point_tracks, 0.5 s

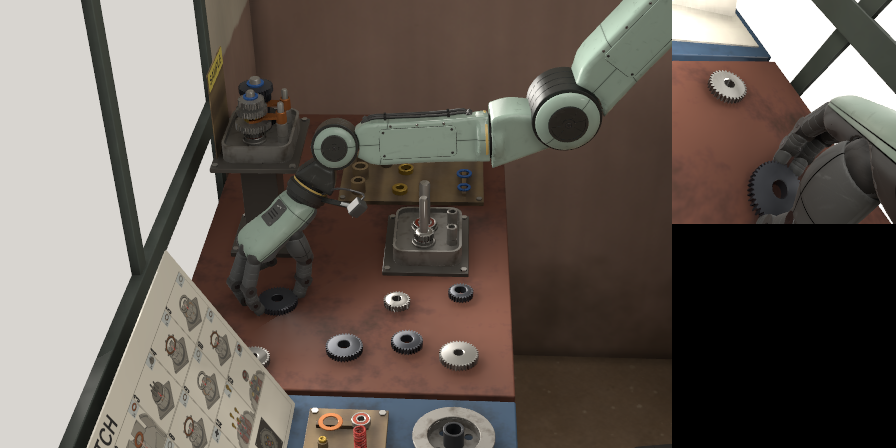R -93 112 1766, 5 83 55, -91 27 -32, 53, tips 20 20 149, 31 92 150, 8 92 150, -13 48 74. Base. Camera 1079, -5 -83 -55
0: (269.9, 231.0, 1.700)
1: (297.6, 287.6, 1.777)
2: (254.6, 300.9, 1.754)
3: (0.020, 0.020, 0.149)
4: (0.031, 0.092, 0.150)
5: (0.008, 0.092, 0.150)
6: (-0.013, 0.048, 0.074)
base: (0.000, 0.000, 0.000)

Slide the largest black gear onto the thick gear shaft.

0: (270.4, 222.6, 1.693)
1: (293.9, 281.0, 1.768)
2: (259.5, 291.6, 1.749)
3: (0.020, 0.035, 0.147)
4: (0.030, 0.084, 0.149)
5: (0.007, 0.084, 0.148)
6: (-0.013, 0.050, 0.070)
